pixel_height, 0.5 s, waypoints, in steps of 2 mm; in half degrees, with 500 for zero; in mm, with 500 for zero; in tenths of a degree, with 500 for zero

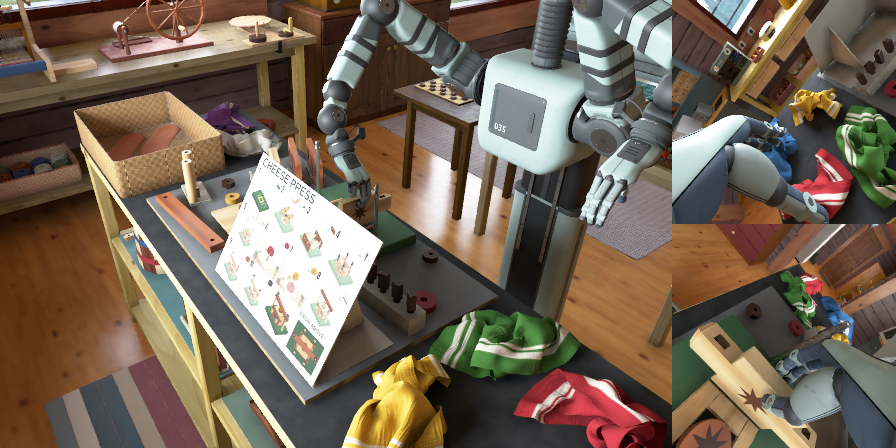R 50 688 1154, 0 100 0, 53 0 -85, 15, tips 13 25 104, 21 52 105, 5 52 105, -9 35 47. L 441 478 776, 0 100 0, 82 0 58, 81, tips 13 10 103, 18 -89 104, 3 -89 105, -11 -90 102. Base. Camera 1633, 0 55 84, 100 0 0

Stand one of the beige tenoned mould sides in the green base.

R357202467500500499485t502518494i498490496m500491496r500501499 L604206578 B500500500
